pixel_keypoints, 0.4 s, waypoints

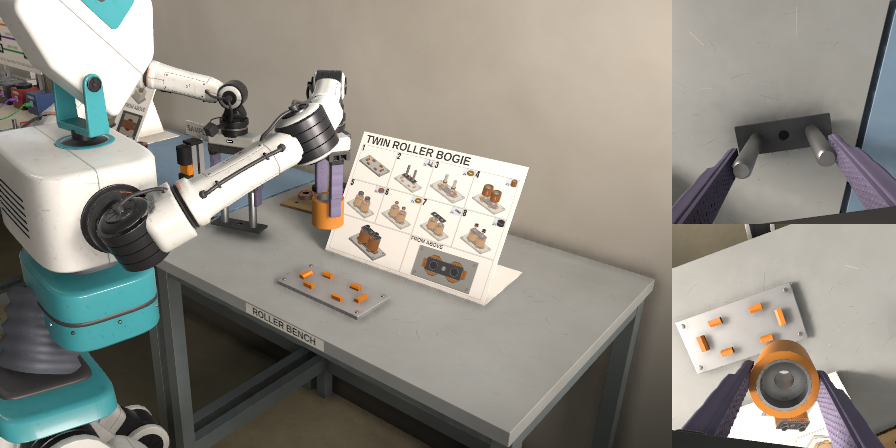R -17 -42 1473, -1 92 40, -37 -37 85, 69. L -245 -67 1702, -1 92 40, -92 -17 36, 102. Base. Camera 1519, 1 -92 -40

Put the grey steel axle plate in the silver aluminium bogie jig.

R492390499498479502485459496 L386386415365459407413462428
